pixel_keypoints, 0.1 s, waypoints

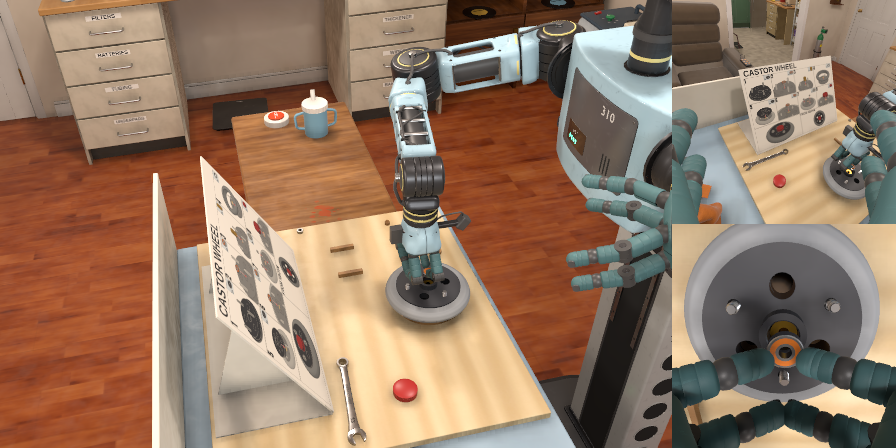R 151 97 1256, 4 80 60, 20 58 -79, 11, tips 19 -13 109, 19 14 109, -19 6 108, -19 -6 108. L 288 7 775, -87 1 49, 36 -67 65, 112, tips 19 66 131, 19 -66 131, -19 -66 131, -19 66 131. Base. Camera 942, -4 -79 -62

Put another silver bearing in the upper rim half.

R582507507579578503582589510t500505497i500493496m500496498r500504497 L863508500756454500743570500 B500500501
